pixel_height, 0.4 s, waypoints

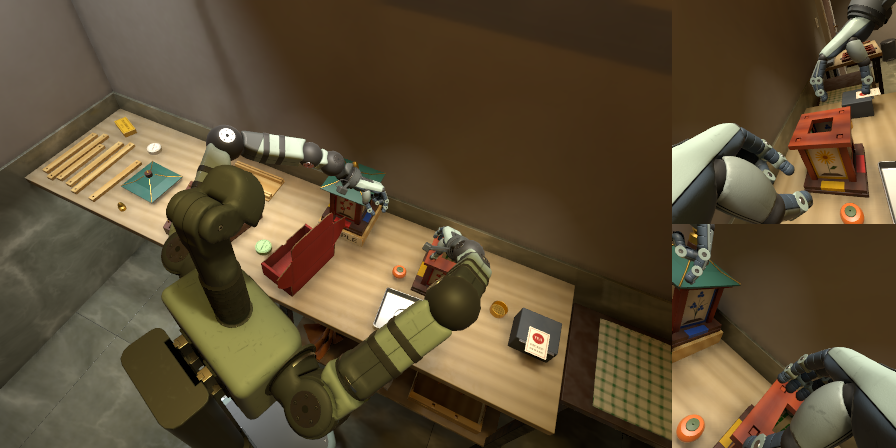R 312 928 646, -26 95 19, 33 -10 94, 56, tips 12 5 104, 17 74 106, 3 73 105, -11 74 102. L 155 915 762, 27 87 -42, -95 18 -24, 11, tips 12 -23 104, 13 -56 105, 6 -36 62, -8 -34 55. Base. Camera 1204, 3 79 61, 100 -3 0

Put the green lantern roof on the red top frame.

R422238315515491518501t500499500i500500500m500499500r500500500 L377210288500500500501t500500500i500500500m500500500r500500500 B500501501
